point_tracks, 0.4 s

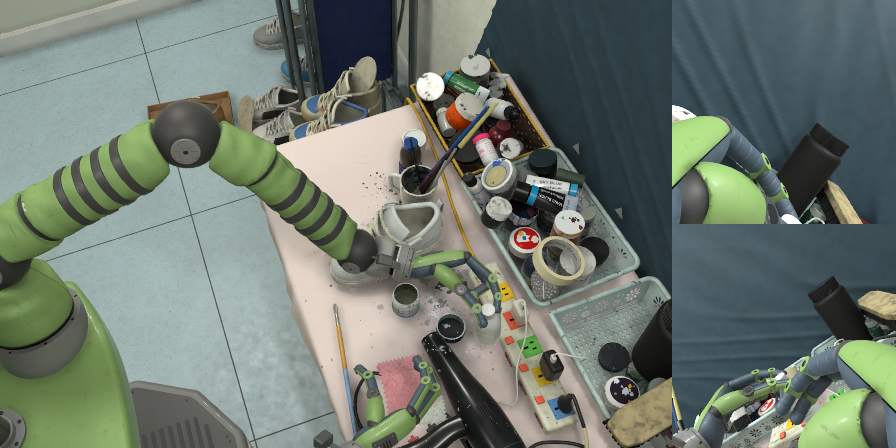R 85 237 1244, 3 -64 77, 98 -14 -16, 81, tips 15 -6 144, 23 90 144, 6 90 144. L 258 151 1306, 62 77 -18, -78 62 -6, 7, tips 16 -25 148, 17 -58 144, 6 -36 77. Camera 2106, -7 -53 -85
0: (388.5, 430.8, 1.152)
1: (356.6, 371.5, 1.251)
2: (417.5, 364.9, 1.236)
3: (0.015, -0.006, 0.144)
4: (0.023, 0.090, 0.144)
5: (0.006, 0.090, 0.144)
10: (440.7, 257.1, 1.327)
11: (479.5, 316.3, 1.305)
12: (491.7, 306.3, 1.306)
13: (0.016, -0.025, 0.148)
14: (0.017, -0.058, 0.144)
15: (0.006, -0.036, 0.077)

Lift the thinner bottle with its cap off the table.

0: (388.4, 430.8, 1.152)
1: (356.6, 371.5, 1.252)
2: (417.5, 364.9, 1.236)
3: (0.015, -0.008, 0.143)
4: (0.023, 0.090, 0.143)
5: (0.006, 0.090, 0.143)
10: (441.5, 233.8, 1.308)
11: (461.7, 301.3, 1.280)
12: (473.0, 297.1, 1.278)
13: (0.017, -0.055, 0.145)
14: (0.019, -0.026, 0.127)
15: (0.006, -0.036, 0.072)
